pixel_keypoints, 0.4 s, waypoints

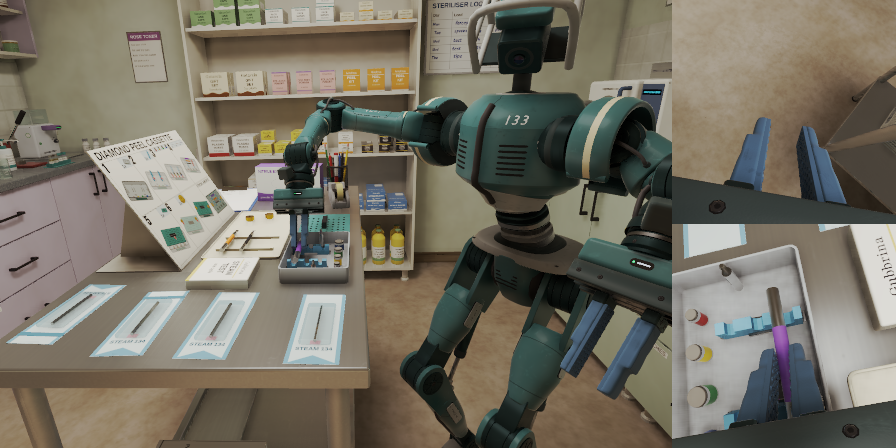R -82 41 886, 2 96 -28, -100 3 4, 11. L 238 138 373, -53 85 -5, -48 -26 84, 24. Base. Camera 367, -3 -95 -32

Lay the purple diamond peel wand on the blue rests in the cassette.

R461453501464529501455529501 L817556500 B500500500
